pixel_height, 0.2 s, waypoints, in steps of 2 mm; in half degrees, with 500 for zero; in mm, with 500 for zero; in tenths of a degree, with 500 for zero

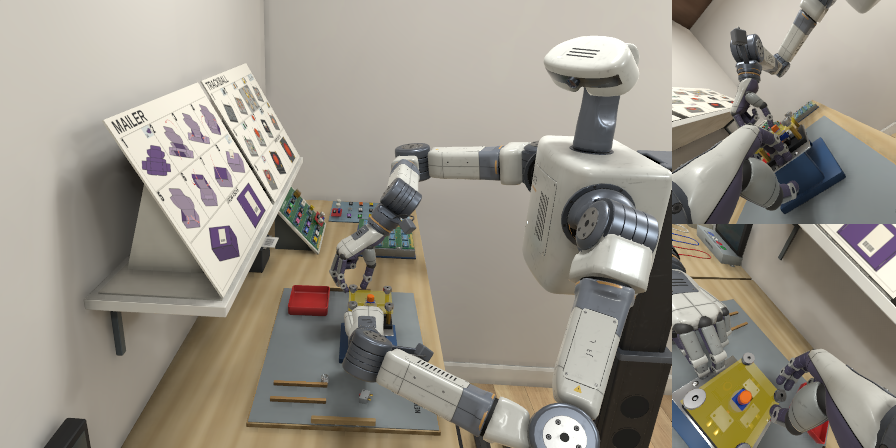R 54 582 1135, 0 100 0, -97 0 -23, 28, tips 15 25 124, 23 68 125, 6 68 125, -10 40 66, -21 39 60. L 86 644 1008, 1 81 59, -3 59 -81, 29, tips 15 -25 125, 24 -67 125, 7 -70 126, -10 -40 66, -21 -39 60. Base. Camera 1579, 1 36 93, 100 -2 0

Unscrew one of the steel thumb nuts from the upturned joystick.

R352284497500500501499t500500500i500500500m500500500r500500500l501500499 L369343461497499499485t500500500i500502500m500508500r500500501l501500499 B500499500
